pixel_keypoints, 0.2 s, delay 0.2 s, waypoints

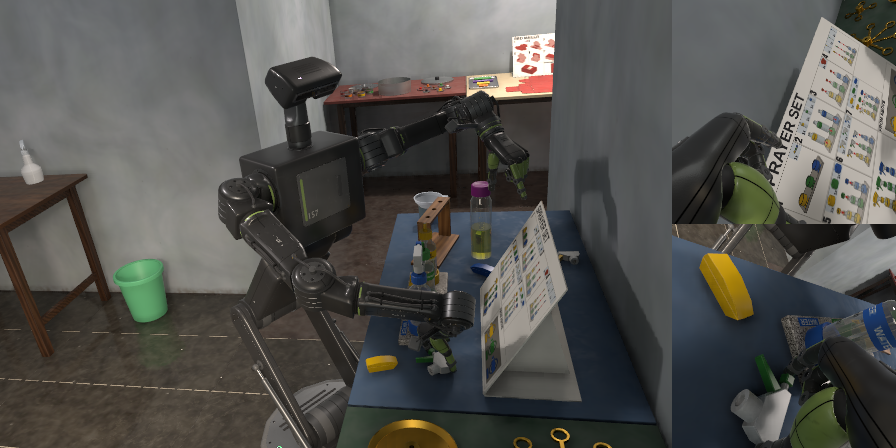R 237 304 1272, 31 81 49, -48 -31 82, 48, tips 15 4 125, 16 90 127, 6 44 69, -10 40 61, -21 39 55. L 418 -83 1362, 15 93 34, -47 -23 85, 64, tips 15 7 125, 15 -100 125, 6 -44 74, -10 -40 66, -22 -39 59. Base. Camera 1642, -11 -90 -41

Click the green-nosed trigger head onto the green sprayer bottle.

R589615486610683491594666482t503541493i503460494m500500496r500501496l500501497 L666377500658444498680453502t500500500i500500500m500500500r500500500l500500500 B500500500
